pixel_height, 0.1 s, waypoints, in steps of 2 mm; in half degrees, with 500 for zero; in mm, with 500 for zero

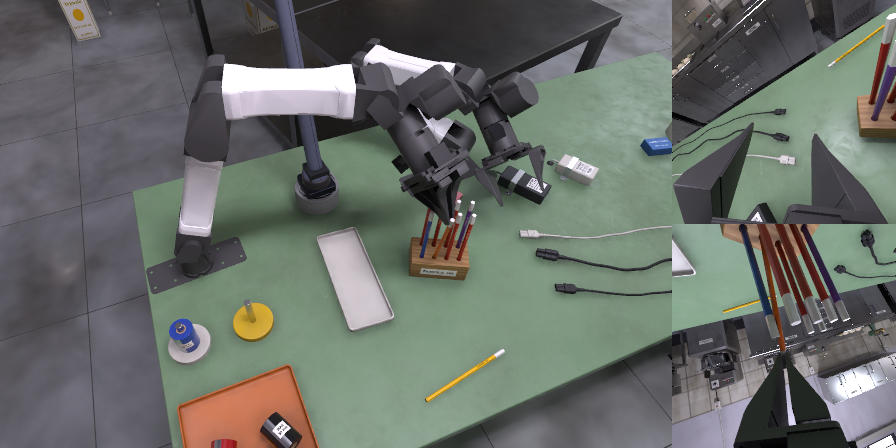R 179 594 487, 52 58 -63, 82 -13 56, 6. L 344 652 593, 35 51 -78, -79 61 4, 75. Camera 1620, -1 78 62, 100 1 0

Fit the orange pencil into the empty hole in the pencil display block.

R444211513489500499494 L519192484
